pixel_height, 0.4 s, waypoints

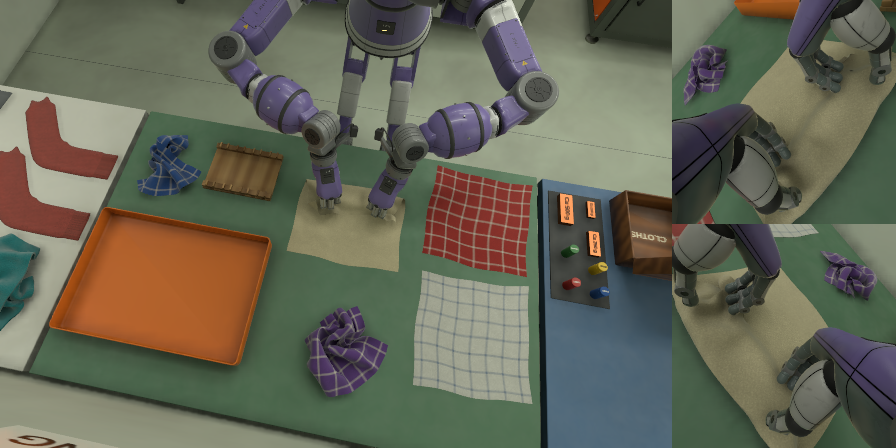R 3 933 482, -6 96 26, 19 27 -95, 34, tips 15 22 124, 21 71 125, 4 72 125, -13 72 122. L 141 932 455, 14 97 21, 52 -25 81, 34, tips 15 -22 124, 21 -72 125, 4 -71 125, -12 -72 122. Base. Camera 971, 2 93 38, 100 -2 0

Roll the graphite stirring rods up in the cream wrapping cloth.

R330189035t499500500i500500500r500501500 L380197037500500500499 B500500500
